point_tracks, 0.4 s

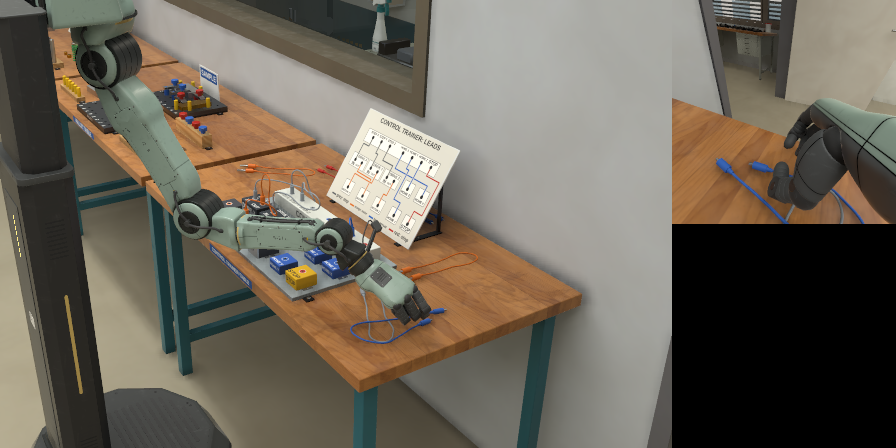R 181 206 1922, 43 68 59, 59 29 -76, 14, tips 23 33 129, 23 79 131, 8 53 90, -13 48 80. Base. Camera 1078, 1 -90 -44
0: (393.0, 279.0, 1.851)
1: (408.6, 309.5, 1.935)
2: (418.2, 314.9, 1.909)
3: (0.023, 0.033, 0.129)
4: (0.023, 0.079, 0.131)
5: (0.008, 0.053, 0.090)
6: (-0.013, 0.048, 0.080)
base: (0.000, 0.000, 0.000)

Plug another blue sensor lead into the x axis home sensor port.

0: (393.3, 281.9, 1.855)
1: (409.3, 312.1, 1.938)
2: (418.8, 317.4, 1.913)
3: (0.023, 0.034, 0.129)
5: (0.008, 0.053, 0.089)
6: (-0.013, 0.049, 0.079)
